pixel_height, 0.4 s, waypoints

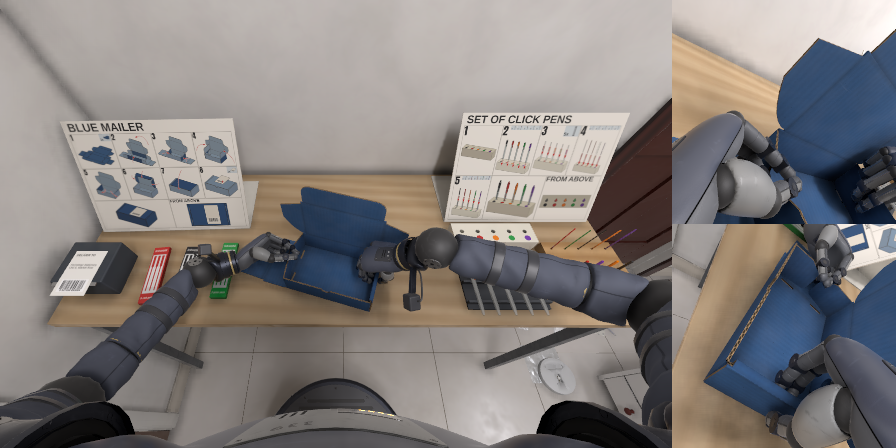R 96 630 288, 10 99 6, -93 7 35, 11, tips 15 34 125, 23 60 126, 6 59 125, -10 41 68, -21 39 60. L -108 617 345, 96 17 -23, -24 1 -97, 0, tips 19 -43 124, 17 -55 125, 6 -44 73, -10 -41 65, -21 -39 58. Base. Head 0 54. Camera 671, 0 81 58, 100 0 0

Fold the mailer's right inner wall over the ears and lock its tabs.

R374277042500500500499t501501500i500500500m500500500r500500498l500500500 L292255052t496503501i500500500m500500500r500500500l500500500 B500500500
